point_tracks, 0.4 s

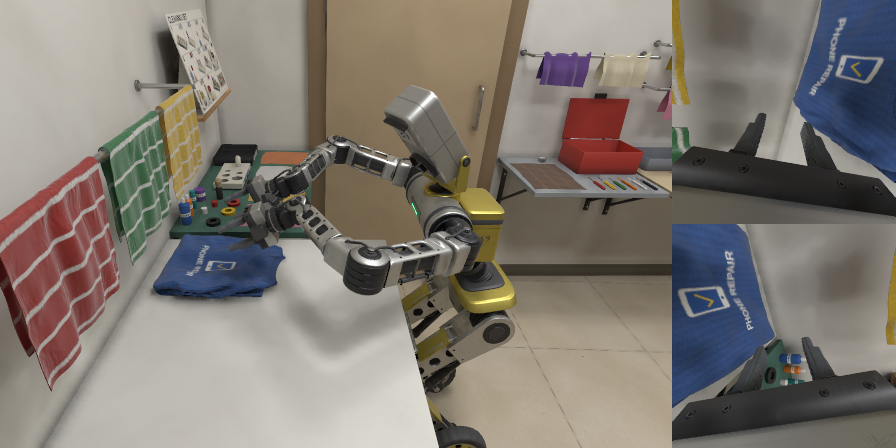R -308 -49 1295, -92 35 16, -38 -81 -45, 49. L -283 37 1135, -92 35 15, 38 81 45, 49. Base. Camera 1526, 2 -88 -48
0: (268.3, 192.1, 1.276)
1: (237.9, 216.1, 1.311)
2: (226.6, 197.1, 1.280)
10: (268.6, 221.3, 1.117)
11: (233.9, 247.5, 1.151)
12: (220.9, 226.6, 1.119)
base: (0.000, 0.000, 0.000)

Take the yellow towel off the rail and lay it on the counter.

0: (269.7, 194.5, 1.285)
1: (232.5, 209.3, 1.304)
2: (227.3, 189.3, 1.273)
10: (267.7, 224.0, 1.123)
11: (225.1, 240.0, 1.142)
12: (219.1, 218.1, 1.110)
